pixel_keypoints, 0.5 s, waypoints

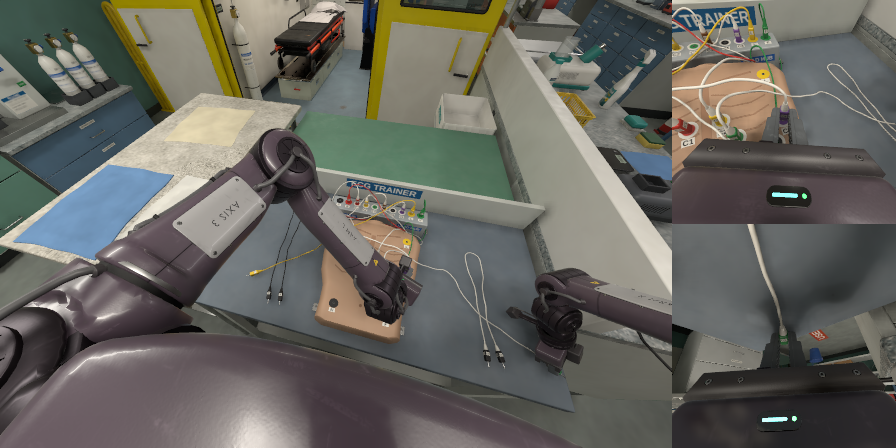R 579 377 593, 38 83 40, 75 -53 40, 12. L 208 136 663, 51 -19 84, 79 49 -37, 12. Base. Camera 719, 0 -60 -80

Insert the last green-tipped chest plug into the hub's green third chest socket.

R717667502715714507717705499 L555596533570574532564569525 B500500500
